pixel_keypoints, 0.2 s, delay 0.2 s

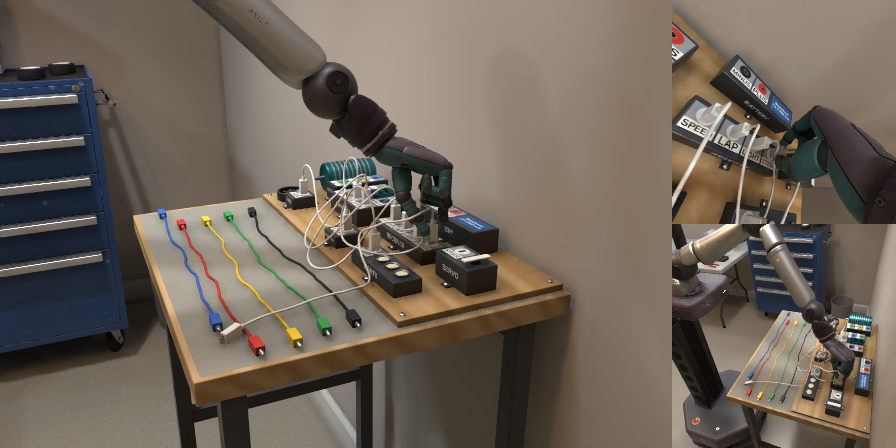R 134 3 899, 17 98 3, 97 -18 19, 0, tips 12 37 123, 16 60 126, 6 45 63, -10 43 56, -22 42 51. Base. Camera 1190, -2 -94 -34

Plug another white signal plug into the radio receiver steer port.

R577386499585511499598508499t506520493i504477491r500500499l500500500 B500500500
